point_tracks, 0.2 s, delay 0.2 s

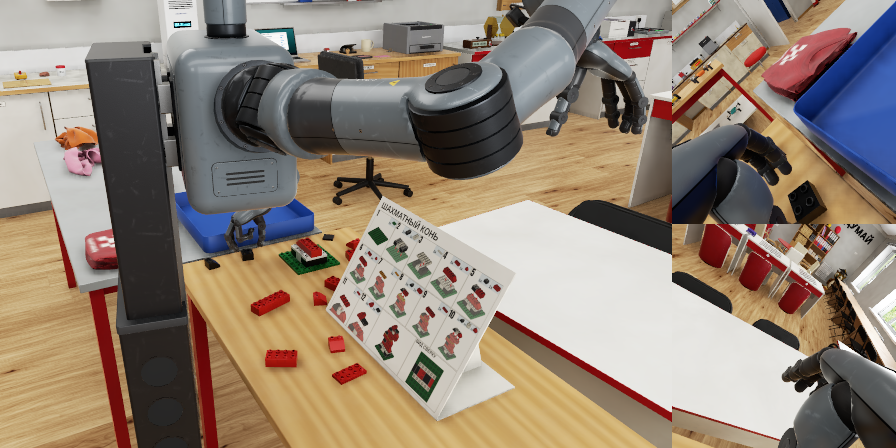R 381 -150 904, 0 91 41, 95 -12 27, 96, tips 17 -13 122, 29 106 123, 6 107 125, -18 107 121. L -243 53 1637, 0 92 40, 95 -12 29, 51, tips 17 -13 124, 27 -81 125, 6 -80 125, -13 -40 67. Base. Camera 760, 0 -91 -40
0: (600.9, 41.7, 0.855)
1: (554.0, 126.9, 0.888)
2: (618.3, 120.9, 0.919)
3: (0.017, -0.013, 0.122)
4: (0.029, 0.106, 0.123)
5: (0.006, 0.107, 0.125)
6: (-0.018, 0.107, 0.121)
10: (244.1, 201.5, 1.589)
11: (259.3, 240.7, 1.647)
12: (233.6, 244.0, 1.627)
13: (0.017, -0.013, 0.124)
14: (0.027, -0.081, 0.125)
15: (0.006, -0.080, 0.125)
16: (-0.013, -0.040, 0.067)
base: (0.000, 0.000, 0.000)

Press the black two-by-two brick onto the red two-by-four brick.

0: (600.8, 41.8, 0.855)
1: (553.9, 127.0, 0.888)
2: (618.2, 121.0, 0.920)
10: (243.6, 209.7, 1.605)
11: (256.5, 248.5, 1.661)
12: (235.5, 251.2, 1.644)
13: (0.017, -0.018, 0.124)
14: (0.025, -0.073, 0.125)
15: (0.006, -0.073, 0.125)
16: (-0.013, -0.040, 0.066)
